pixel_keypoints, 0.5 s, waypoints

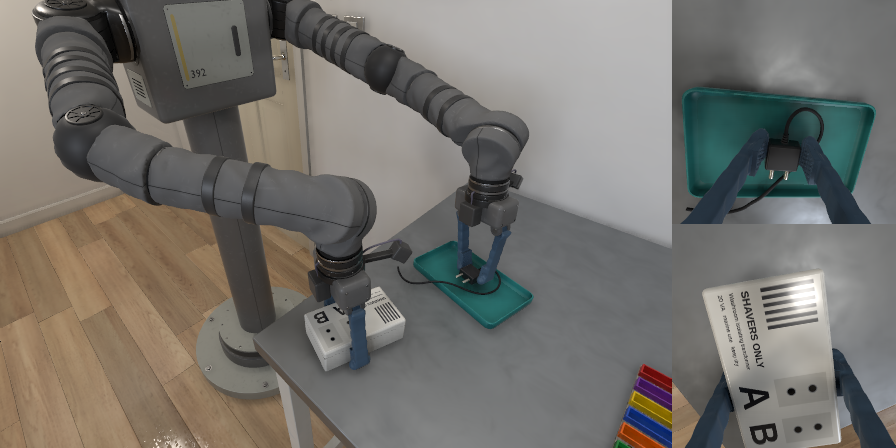R 15 183 583, 6 80 59, 43 52 -74, 89. L 270 87 682, 7 86 50, 48 41 -78, 34. Camera 511, -2 -81 -59

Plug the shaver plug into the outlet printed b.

R506535406506579433503658437 L612399376605509383599490386
